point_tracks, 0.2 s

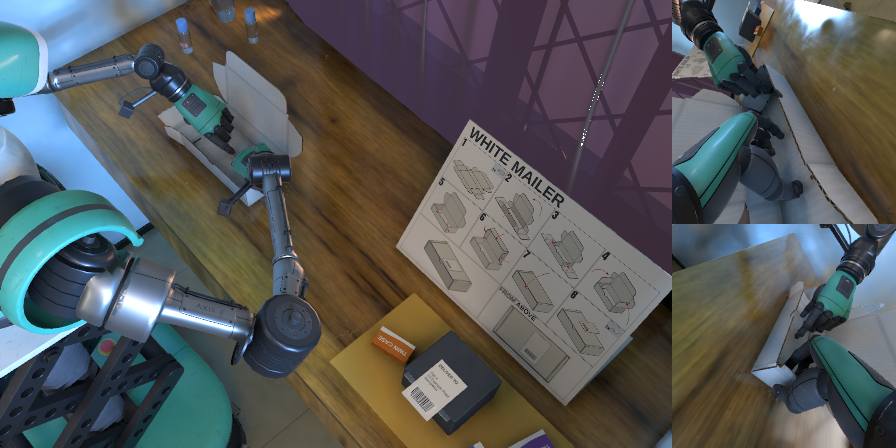R -153 -77 1435, 21 38 90, -65 -63 42, 6, tips 15 34 123, 16 59 124, 6 50 70, -10 43 56, -22 41 51. L -252 -180 1516, 26 34 91, -69 -59 42, 46, tips 14 -5 124, 15 -88 125, 6 -44 74, -10 -40 66, -21 -39 59. Base. Camera 1185, 0 -55 -84
0: (240.0, 158.0, 1.327)
1: (263.5, 189.0, 1.430)
2: (255.7, 181.3, 1.441)
3: (0.015, 0.034, 0.123)
4: (0.016, 0.059, 0.124)
5: (0.006, 0.050, 0.070)
6: (-0.010, 0.043, 0.056)
7: (-0.022, 0.041, 0.051)
10: (192.7, 112.0, 1.407)
11: (207.9, 130.6, 1.530)
12: (227.0, 147.1, 1.502)
13: (0.014, -0.005, 0.124)
14: (0.015, -0.088, 0.125)
15: (0.006, -0.044, 0.074)
16: (-0.010, -0.040, 0.066)
17: (-0.021, -0.039, 0.059)
base: (0.000, 0.000, 0.000)

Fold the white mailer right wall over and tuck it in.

0: (241.9, 158.4, 1.328)
1: (264.2, 188.1, 1.433)
2: (258.2, 182.0, 1.441)
3: (0.020, 0.060, 0.112)
4: (0.020, 0.036, 0.114)
5: (0.006, 0.049, 0.068)
7: (-0.022, 0.042, 0.050)
10: (194.0, 118.0, 1.423)
11: (208.0, 136.6, 1.545)
12: (226.3, 152.6, 1.519)
13: (0.025, -0.006, 0.125)
14: (0.018, -0.084, 0.126)
15: (0.006, -0.044, 0.075)
